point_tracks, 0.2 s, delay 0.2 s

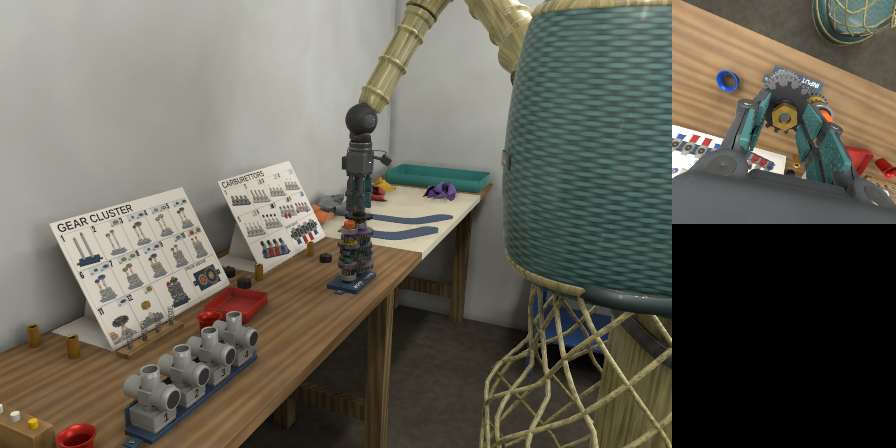R 64 -58 1541, -2 96 28, -37 25 -89, 45. Base. Camera 601, 2 -96 -28
0: (359.2, 159.8, 1.507)
1: (361.7, 199.7, 1.570)
2: (353.8, 204.8, 1.511)
base: (0.000, 0.000, 0.000)

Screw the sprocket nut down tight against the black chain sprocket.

0: (359.1, 159.8, 1.506)
1: (351.9, 199.5, 1.569)
2: (363.5, 204.9, 1.513)
